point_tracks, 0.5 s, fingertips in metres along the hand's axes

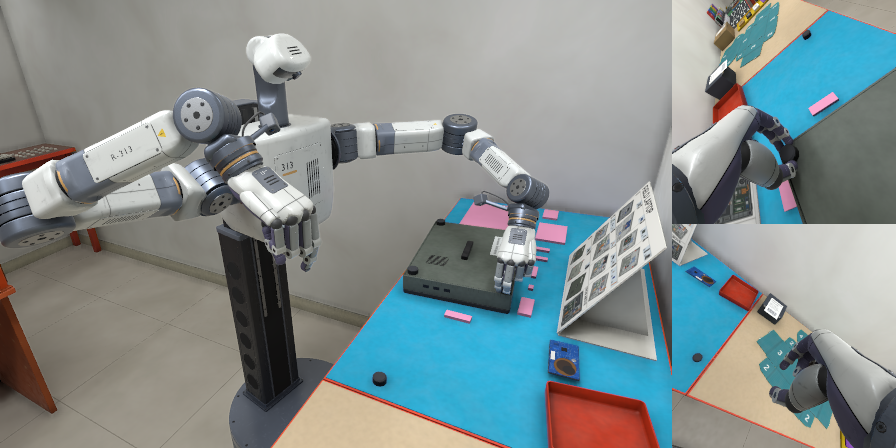R -61 50 605, 5 91 41, 86 17 -49, 15, tips 15 25 125, 15 68 125, 6 43 74, -10 41 66, -22 39 60. L 394 141 998, 5 91 42, 46 -39 80, 20, tips 15 -28 124, 23 -63 125, 6 -62 125, -10 -43 56, -22 -42 51. Base. Camera 628, -5 -91 -41
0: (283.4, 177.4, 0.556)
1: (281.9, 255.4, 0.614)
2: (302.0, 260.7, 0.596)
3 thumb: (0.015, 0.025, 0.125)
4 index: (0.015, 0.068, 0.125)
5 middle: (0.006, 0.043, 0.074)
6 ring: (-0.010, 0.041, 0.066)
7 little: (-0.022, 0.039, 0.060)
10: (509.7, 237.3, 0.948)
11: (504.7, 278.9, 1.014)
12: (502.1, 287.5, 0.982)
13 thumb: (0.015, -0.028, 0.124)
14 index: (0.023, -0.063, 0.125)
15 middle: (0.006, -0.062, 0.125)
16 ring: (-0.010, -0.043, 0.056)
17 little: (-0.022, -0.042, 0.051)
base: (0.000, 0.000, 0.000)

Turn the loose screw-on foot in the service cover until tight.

0: (283.2, 177.1, 0.556)
1: (281.8, 255.1, 0.614)
2: (301.8, 260.4, 0.597)
3 thumb: (0.015, 0.026, 0.125)
5 middle: (0.006, 0.043, 0.075)
7 little: (-0.021, 0.039, 0.060)
10: (508.8, 237.1, 0.949)
11: (508.1, 282.7, 0.999)
12: (497.2, 283.1, 0.999)
13 thumb: (0.015, -0.037, 0.122)
14 index: (0.022, -0.055, 0.123)
15 middle: (0.006, -0.055, 0.122)
16 ring: (-0.010, -0.044, 0.056)
17 little: (-0.021, -0.041, 0.051)
